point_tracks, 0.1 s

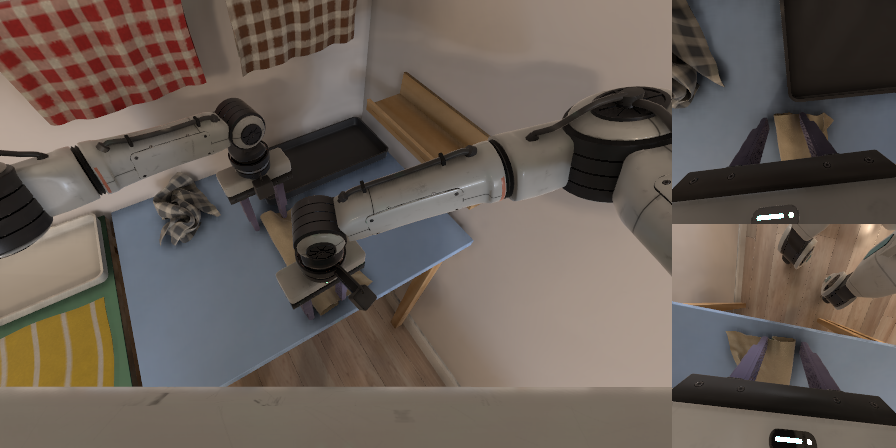R -21 149 567, 0 56 83, -84 44 -30, 60. L -153 -14 679, -1 55 84, 85 -44 30, 57. Base. Head 0 56. Camera 573, 0 -56 -83
0: (321.7, 274.9, 0.468)
1: (341.5, 290.4, 0.579)
2: (305.8, 312.3, 0.555)
10: (257.3, 181.9, 0.578)
11: (283.3, 209.5, 0.690)
12: (252.5, 224.2, 0.667)
base: (0.000, 0.000, 0.000)
head: (0.000, 0.976)

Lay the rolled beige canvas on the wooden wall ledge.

0: (321.8, 276.1, 0.472)
1: (341.5, 291.2, 0.583)
2: (306.0, 313.0, 0.559)
10: (257.8, 183.2, 0.582)
11: (283.6, 210.5, 0.694)
12: (253.0, 225.1, 0.670)
